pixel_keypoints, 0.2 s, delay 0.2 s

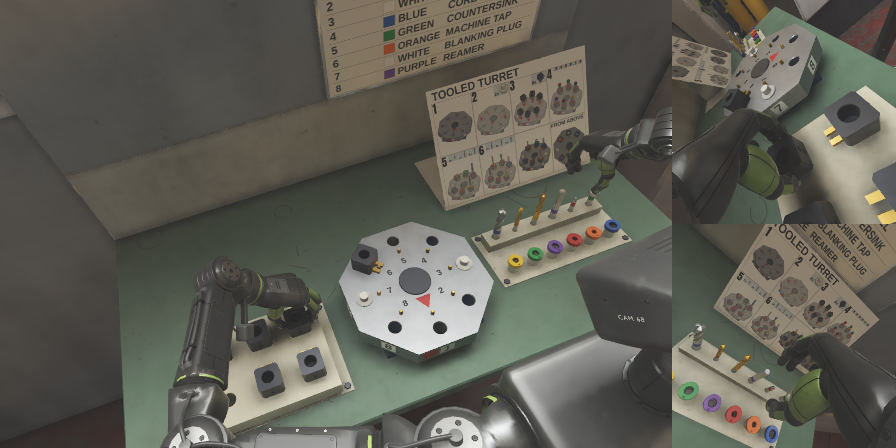R 510 -95 952, 10 63 77, -34 -71 62, 48, tips 15 15 124, 24 78 125, 6 78 125, -10 40 66, -22 39 59. L -81 195 959, 10 62 78, -94 32 -14, 44, tips 15 -17 125, 24 -76 126, 6 -76 126, -10 -41 66, -21 -39 60. Base. Camera 929, -10 -62 -78

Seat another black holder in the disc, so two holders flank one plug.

R767361500758446500736414500t500500500i500500500m500500500r500500500l501500500 L449594497449645498470633496t502471493i498516497m500516495r500500497l501500497 B500500500
